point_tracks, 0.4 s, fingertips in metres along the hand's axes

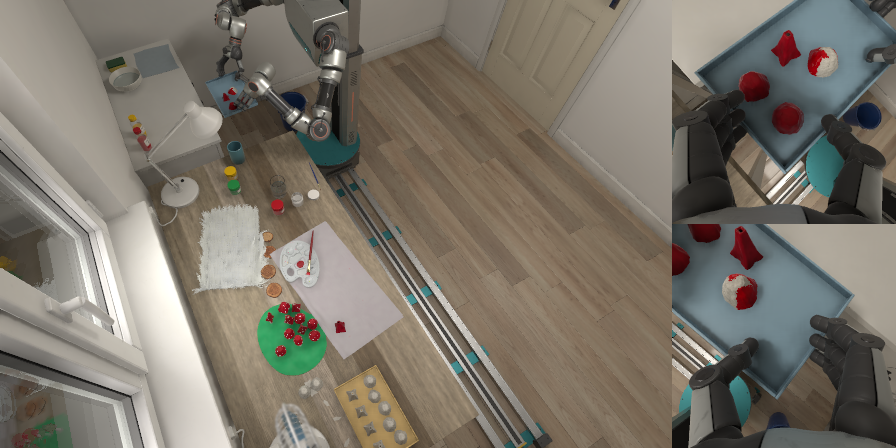R -539 -750 2046, -28 87 40, -94 -34 6, 59, tips 0 -39 144, 23 38 147, 0 38 147, -23 38 146. L -440 -605 1951, -56 22 80, 30 -84 45, 90, tips 0 54 145, 23 -52 147, 0 -53 147, -23 -53 146. Base. Camera 1523, 0 -52 -86
0: (232.7, 49.7, 1.998)
1: (235.7, 76.9, 2.044)
2: (221.1, 72.0, 2.049)
3 thumb: (0.000, -0.039, 0.144)
4 index: (0.023, 0.038, 0.147)
5 middle: (0.000, 0.038, 0.147)
6 ring: (-0.023, 0.038, 0.146)
10: (253.7, 85.0, 1.855)
11: (248.3, 89.4, 1.975)
12: (239.0, 105.4, 1.926)
13 thumb: (0.000, 0.054, 0.145)
14 index: (0.023, -0.052, 0.147)
15 middle: (0.000, -0.053, 0.147)
16 ring: (-0.023, -0.053, 0.146)
base: (0.000, 0.000, 0.000)

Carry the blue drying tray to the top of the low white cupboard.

0: (214.4, 52.9, 1.989)
1: (217.9, 80.2, 2.034)
2: (203.1, 75.3, 2.038)
3 thumb: (0.000, -0.040, 0.144)
6 ring: (-0.023, 0.018, 0.143)
10: (233.6, 88.2, 1.849)
11: (229.3, 92.1, 1.969)
12: (219.3, 108.2, 1.920)
13 thumb: (0.000, 0.055, 0.145)
14 index: (0.023, -0.053, 0.147)
16 ring: (-0.023, -0.030, 0.147)
